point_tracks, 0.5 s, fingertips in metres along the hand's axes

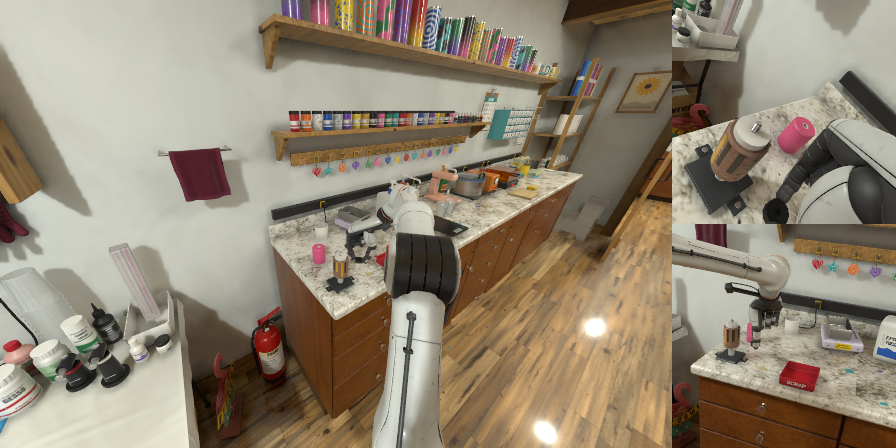R 90 130 876, 0 90 44, -86 -22 45, 13, tips 22 43 176, 22 90 178, 9 64 89, -15 61 79, -31 59 72. Base. Camera 599, 0 -89 -45
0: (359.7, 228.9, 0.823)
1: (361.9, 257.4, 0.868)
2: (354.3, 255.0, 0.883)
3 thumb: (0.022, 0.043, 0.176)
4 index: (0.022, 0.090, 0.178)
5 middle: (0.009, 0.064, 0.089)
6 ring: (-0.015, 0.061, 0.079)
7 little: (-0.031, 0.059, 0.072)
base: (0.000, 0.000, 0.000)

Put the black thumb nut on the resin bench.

0: (362.9, 241.8, 0.861)
1: (363.6, 267.8, 0.910)
2: (359.1, 266.3, 0.919)
3 thumb: (0.022, 0.052, 0.174)
4 index: (0.023, 0.080, 0.175)
7 little: (-0.030, 0.059, 0.072)
